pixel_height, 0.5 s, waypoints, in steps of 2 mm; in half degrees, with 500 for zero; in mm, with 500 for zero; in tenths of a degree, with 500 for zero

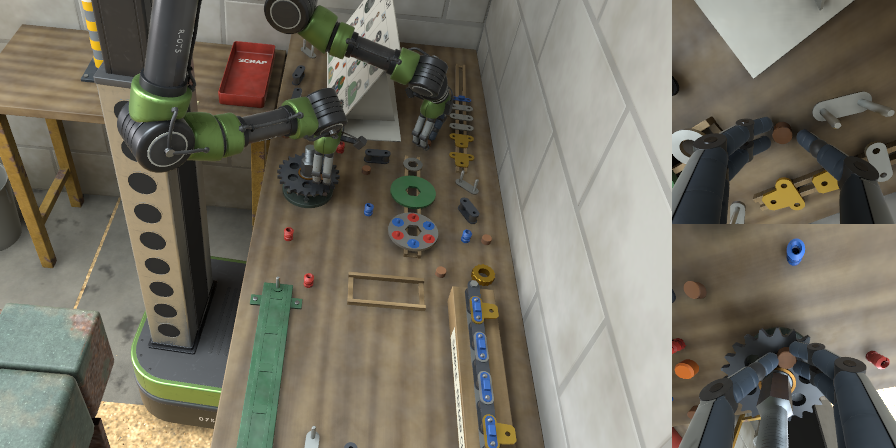R 53 1000 1111, 0 100 0, -20 0 -98, 13, tips 0 -15 146, 12 14 147, -12 16 147. L 321 1052 1325, 0 100 0, 64 0 77, 27, tips 0 23 145, 12 -21 147, -12 -21 146. Base. Camera 1894, 6 72 69, 100 -8 0

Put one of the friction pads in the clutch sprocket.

R323173446500500500487t500502499i500498500m500497499 L427139420500500500491t500495500i500505500m500504500 B500500500
